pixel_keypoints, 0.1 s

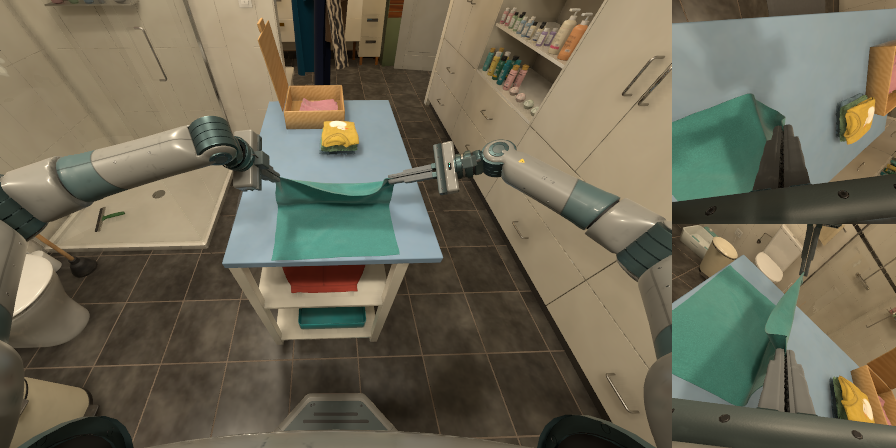R 165 -129 743, -89 12 45, -10 -99 6, 2. L -174 -132 728, 20 8 98, -2 -100 8, 2. Base. Head 0 50. Camera 637, 0 -64 -77

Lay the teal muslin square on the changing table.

R602428489558451490556435488 L416430485437434488438451489 B500500500
